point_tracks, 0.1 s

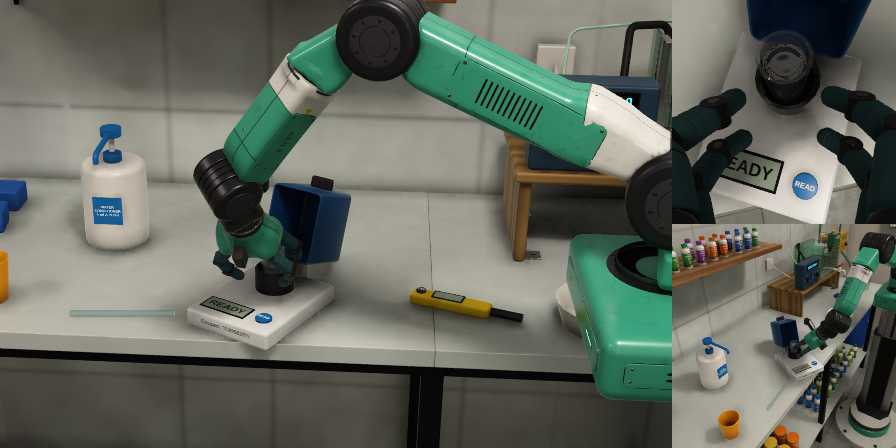R -110 64 1697, 13 46 88, 97 13 -21, 54, tips 18 -35 146, 18 35 147, -18 35 146, -18 -35 147. Camera 853, 2 -91 -42
0: (246.7, 228.9, 1.592)
1: (239.2, 261.6, 1.705)
2: (285.9, 268.5, 1.689)
3: (0.018, -0.035, 0.146)
4: (0.018, 0.035, 0.147)
5: (-0.018, 0.035, 0.146)
6: (-0.018, -0.035, 0.147)

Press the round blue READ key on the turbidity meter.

0: (238.9, 243.0, 1.567)
1: (227.4, 273.8, 1.679)
2: (274.9, 282.0, 1.667)
5: (-0.018, 0.035, 0.147)
